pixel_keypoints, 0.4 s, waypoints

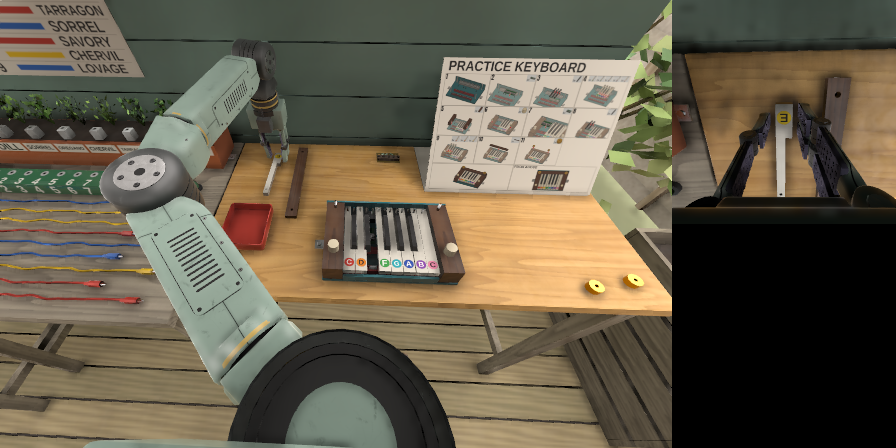R -168 -205 757, 0 55 83, 100 5 -4, 35. Base. Camera 496, 0 -62 -78

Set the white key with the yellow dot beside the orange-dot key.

R431337503437393502444393504 B500500500
